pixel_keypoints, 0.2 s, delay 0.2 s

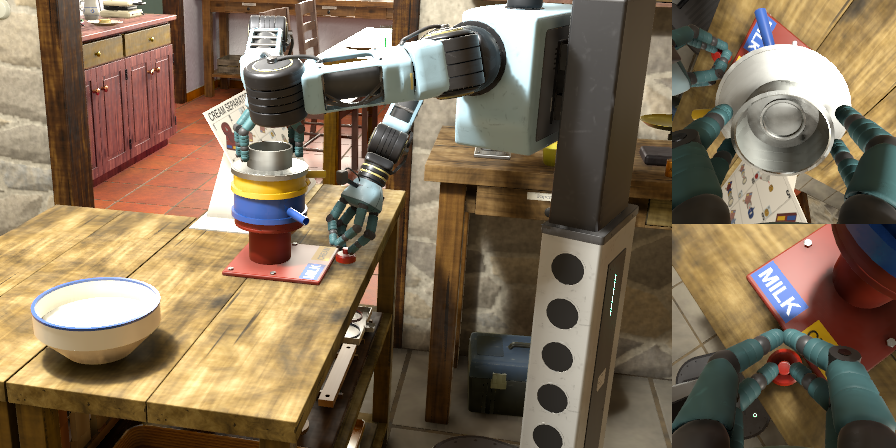R 13 38 1674, -41 91 -8, -68 -25 69, 0, tips 18 -7 131, 19 6 131, -19 13 131, -19 -13 131. L -129 -142 1621, -2 94 33, -92 11 -37, 92, tips 19 54 131, 19 -54 131, -19 -54 131, -19 53 131. Base. Camera 631, 2 -94 -33

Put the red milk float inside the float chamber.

R530445500510529498501523501t500502499i500497498m500495498r500505498 L432291498406387499459381498t500500500i500500500m500501500r500501500 B500500500
